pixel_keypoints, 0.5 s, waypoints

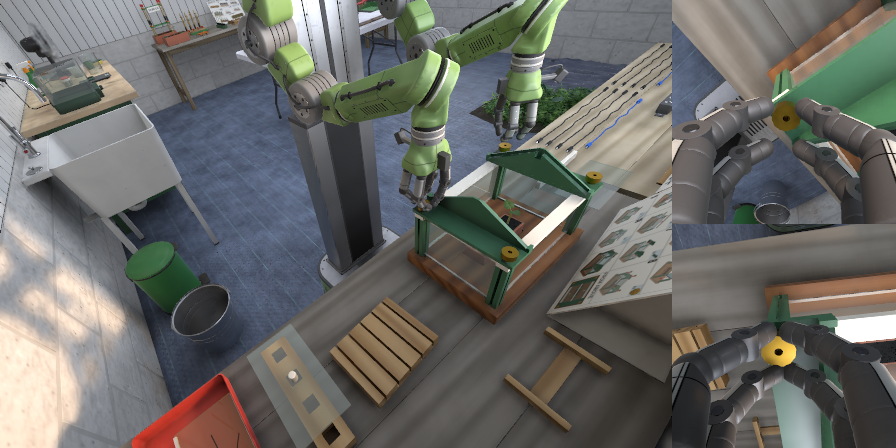R 194 -53 677, 16 71 68, 84 -47 29, 1, tips 19 -13 146, 18 5 146, -18 6 147, -18 -7 147. L 428 -226 762, 16 71 68, -1 69 -72, 15, tips 18 15 147, 18 -16 147, -18 -16 147, -18 15 147. Base. Camera 661, -17 -72 -68

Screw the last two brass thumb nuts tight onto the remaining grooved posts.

R589392501583462509591463492t500504499i500495498m500493497r500506497 L683288501675368496668356504t500500500i500501500m500500500r500500500 B500500500
